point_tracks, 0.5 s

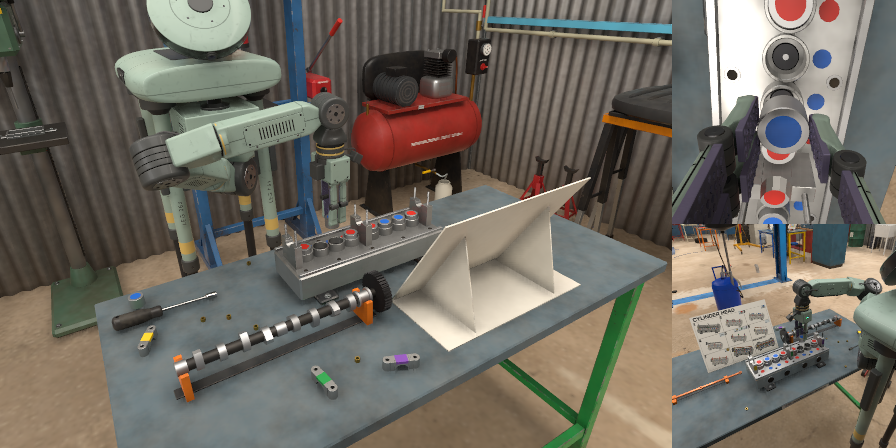R -10 -25 1072, 2 88 47, -57 -38 73, 33. Base. Camera 652, -3 -88 -47
0: (329.6, 165.0, 1.016)
1: (337.1, 216.4, 1.053)
2: (324.6, 208.4, 1.092)
base: (0.000, 0.000, 0.000)

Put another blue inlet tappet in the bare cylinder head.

0: (332.8, 179.8, 1.037)
1: (339.4, 229.5, 1.074)
2: (329.1, 221.5, 1.112)
